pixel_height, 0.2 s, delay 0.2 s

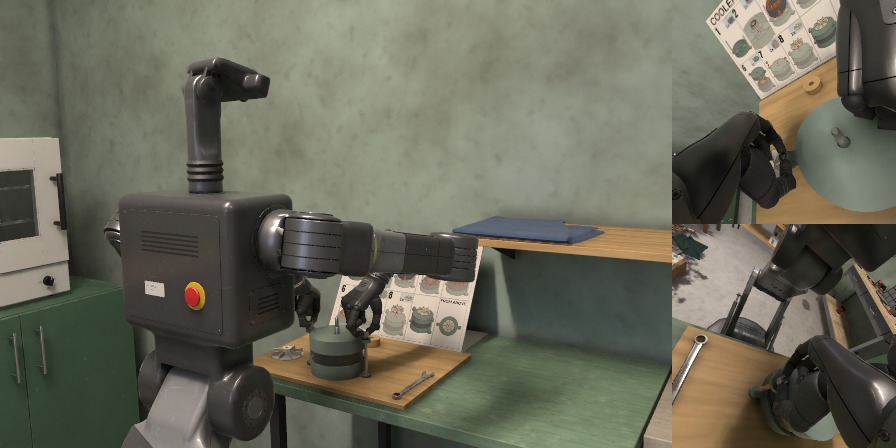R 54 485 1458, 0 100 0, -79 0 -61, 3, tips 17 34 106, 18 58 108, 7 45 62, -10 42 56, -22 42 51. L -76 486 1547, 0 100 0, -35 0 -94, 3, tips 18 -34 106, 18 -57 108, 7 -45 63, -10 -42 56, -22 -42 51. Base. Camera 595, 0 15 99, 100 2 0

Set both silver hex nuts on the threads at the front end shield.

R363337108500516500497t501508496i502491495m500499501r500500500l500500500 L309327108500516500498t500492496i502510494m500501500r500500500l501500500 B500500500
